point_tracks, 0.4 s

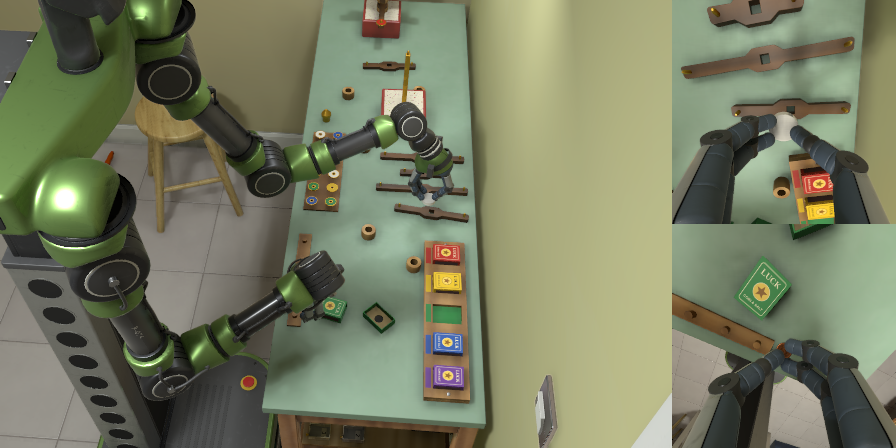R -64 192 1672, 0 63 77, 47 68 -56, 0, tips 0 -8 145, 12 9 147, -12 3 146. L 233 -75 1891, 0 63 77, 95 25 -21, 15, tips 0 15 145, 12 -16 147, -12 -17 147. Base. Camera 2259, 0 -63 -77
0: (304.5, 278.8, 1.579)
1: (304.2, 306.8, 1.678)
2: (308.2, 313.6, 1.667)
3: (0.000, -0.008, 0.145)
4: (0.012, 0.009, 0.147)
5: (-0.012, 0.003, 0.146)
10: (433.2, 159.1, 1.798)
11: (435.4, 194.4, 1.888)
12: (421.8, 191.1, 1.895)
13: (0.000, 0.015, 0.145)
14: (0.012, -0.016, 0.147)
15: (-0.012, -0.017, 0.147)
base: (0.000, 0.000, 0.000)

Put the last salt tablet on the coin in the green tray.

0: (366.0, 273.8, 1.607)
1: (361.7, 302.2, 1.704)
2: (367.4, 308.1, 1.694)
3: (0.000, 0.001, 0.141)
4: (0.012, 0.001, 0.143)
5: (-0.012, -0.003, 0.143)
10: (433.5, 159.2, 1.799)
11: (432.8, 193.8, 1.890)
12: (425.0, 191.9, 1.894)
13: (0.000, 0.007, 0.142)
14: (0.012, -0.009, 0.144)
15: (-0.012, -0.010, 0.144)
